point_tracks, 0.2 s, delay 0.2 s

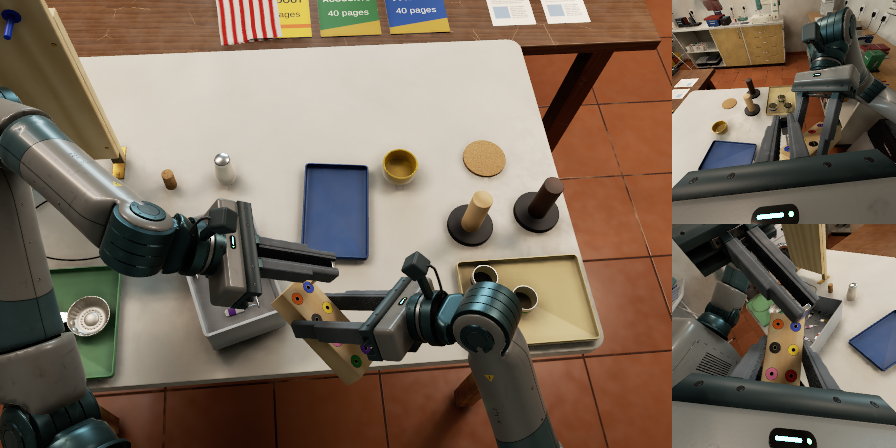R -30 130 899, -81 6 58, 49 -45 74, 60. L -14 58 855, 81 16 56, 17 85 -50, 13. Camera 1108, 4 -45 -89
0: (385.9, 315.8, 0.829)
1: (298.7, 330.2, 0.869)
2: (327.7, 298.9, 0.928)
10: (246.0, 254.1, 0.788)
11: (326.6, 276.6, 0.847)
12: (322.6, 255.3, 0.863)

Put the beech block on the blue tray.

0: (385.8, 315.6, 0.829)
1: (300.6, 328.0, 0.872)
2: (325.9, 300.7, 0.924)
10: (243.0, 259.9, 0.795)
11: (321.8, 277.7, 0.858)
12: (319.4, 264.7, 0.868)
